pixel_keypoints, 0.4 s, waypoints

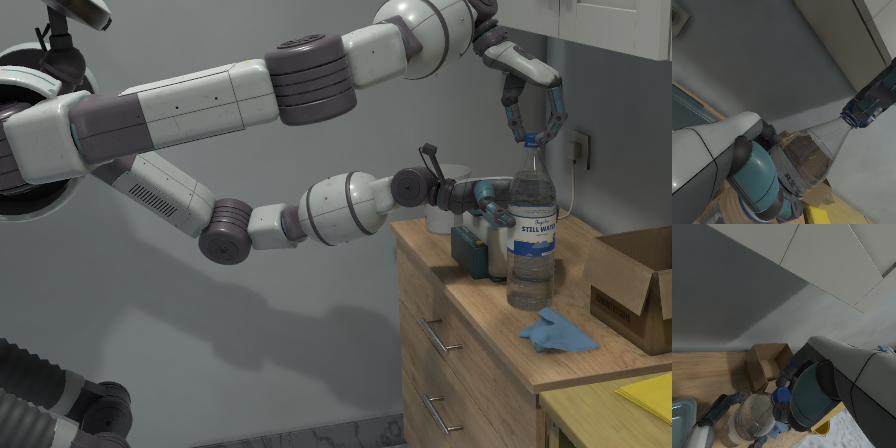R 355 -164 1596, 5 95 30, 86 11 -49, 21, tips 21 36 153, 34 79 155, 8 77 154. L 362 -17 1652, 44 45 -78, -90 19 -39, 77, tips 22 -10 153, 29 -107 155, 6 -107 154. Camera 699, -6 -95 -31

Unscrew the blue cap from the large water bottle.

R695263500687363492700361509t502519495i499490497m500493498 L654445500673491502709479498t501468496i501520499m500511499
